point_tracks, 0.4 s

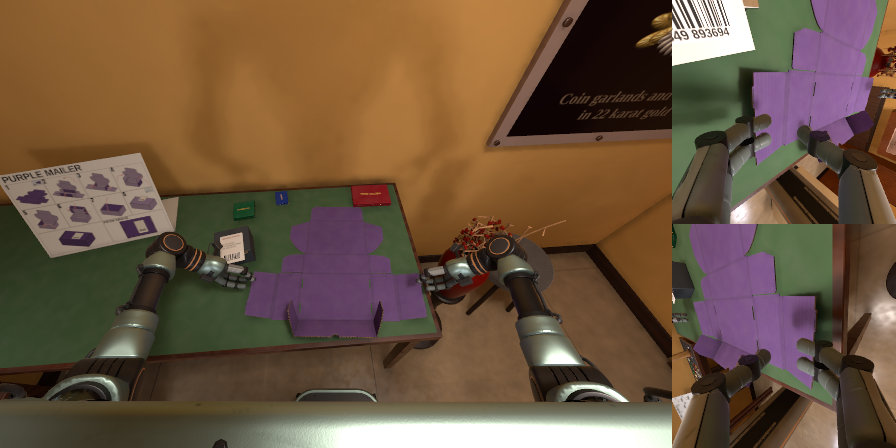R 274 178 783, -64 46 62, 77 39 50, 28, tips 0 -23 145, 12 22 146, -12 22 146. L -276 173 787, 64 46 61, 77 -38 -52, 28, tips 0 23 145, 12 -22 147, -12 -22 147. Base. Head 0 53. Camera 817, 0 -60 -80
0: (461.8, 267.6, 0.708)
1: (420.0, 279.1, 0.771)
2: (429.3, 283.4, 0.795)
3: (0.000, -0.023, 0.145)
4: (0.012, 0.022, 0.146)
5: (-0.012, 0.022, 0.146)
10: (208.5, 265.0, 0.714)
11: (249.9, 277.2, 0.775)
12: (240.8, 281.3, 0.799)
13: (0.000, 0.023, 0.145)
14: (0.012, -0.022, 0.147)
15: (-0.012, -0.022, 0.147)
base: (0.000, 0.000, 0.000)
head: (0.001, 0.924)

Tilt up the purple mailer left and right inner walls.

0: (462.8, 279.0, 0.734)
1: (421.2, 288.3, 0.791)
2: (429.2, 292.5, 0.817)
3: (0.000, -0.024, 0.145)
10: (207.5, 276.3, 0.740)
11: (248.8, 286.3, 0.795)
12: (240.9, 290.3, 0.822)
